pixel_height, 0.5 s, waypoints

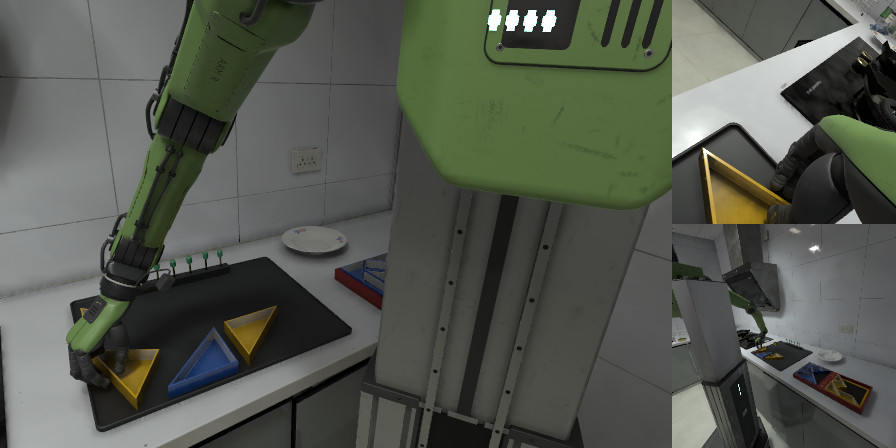R -360 519 575, 8 99 9, -64 12 -76, 13, tips 15 33 124, 24 61 125, 7 61 125, -10 40 66. Base. Camera 550, 2 36 93, 100 -6 0

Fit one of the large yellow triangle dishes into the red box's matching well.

R110372029500500501491t500504500i500495500m500496500r500500500
